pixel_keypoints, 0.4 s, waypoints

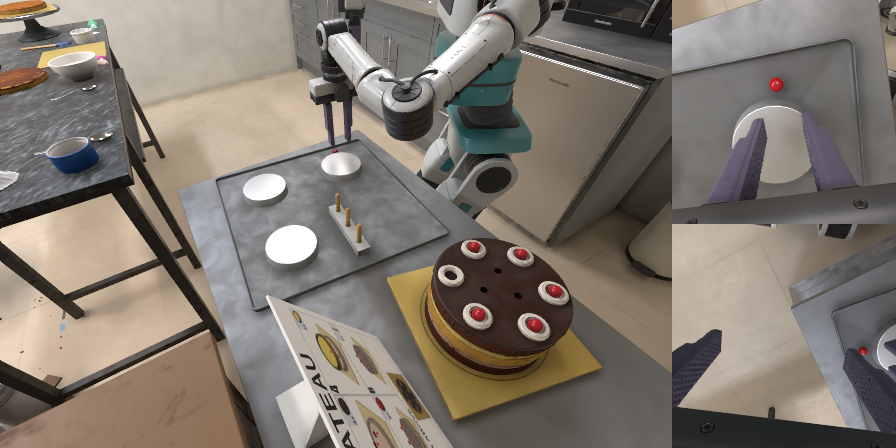R 57 -484 933, 5 70 71, -8 71 -70, 128. L 10 -243 894, 7 70 71, 93 -30 21, 38. Base. Camera 545, -5 -70 -71

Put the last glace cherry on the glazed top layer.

R518182500519241500517268500 L495304532507362527488367532 B500500500
